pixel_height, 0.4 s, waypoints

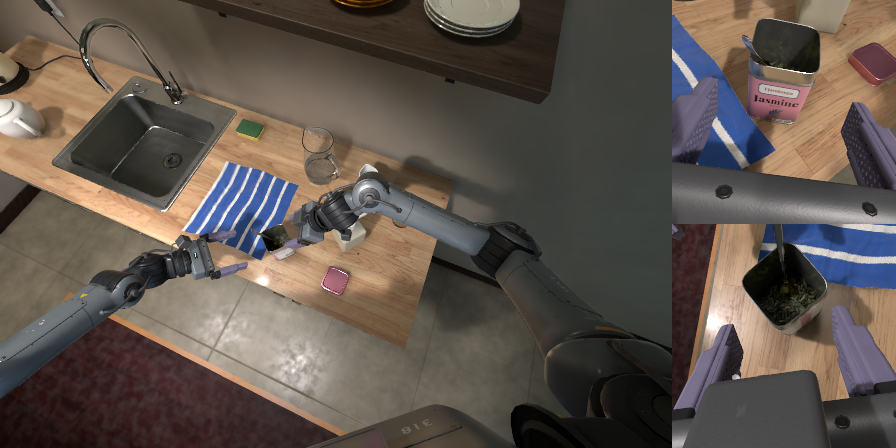R -120 691 247, -62 78 5, 8 0 100, 70. L -284 731 205, 80 47 38, 43 0 -90, 94. Base. Camera 881, 0 93 36, 100 0 0

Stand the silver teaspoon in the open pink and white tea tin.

done
